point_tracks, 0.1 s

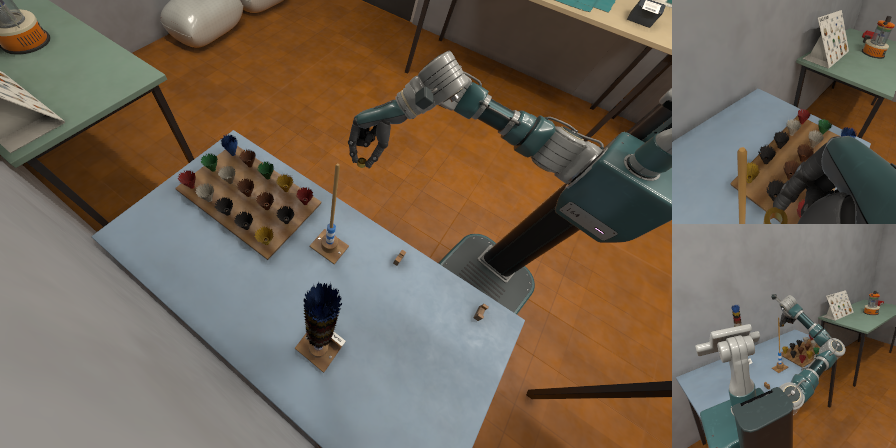R 56 -145 700, -22 81 55, -93 -35 13, 8, tips 17 28 125, 16 59 125, 7 43 68, -10 41 60, -21 40 54. Base. Camera 898, 6 -49 -87
0: (376.1, 103.0, 0.634)
1: (366.2, 159.7, 0.698)
2: (354.4, 155.7, 0.702)
3: (0.017, 0.028, 0.125)
4: (0.016, 0.059, 0.125)
5: (0.007, 0.043, 0.068)
6: (-0.010, 0.041, 0.060)
7: (-0.021, 0.040, 0.054)
base: (0.000, 0.000, 0.000)

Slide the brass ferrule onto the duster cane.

0: (362.9, 90.7, 0.602)
1: (351.7, 150.8, 0.666)
2: (342.8, 147.7, 0.669)
3: (0.018, 0.035, 0.123)
4: (0.017, 0.052, 0.123)
5: (0.007, 0.043, 0.067)
6: (-0.010, 0.040, 0.060)
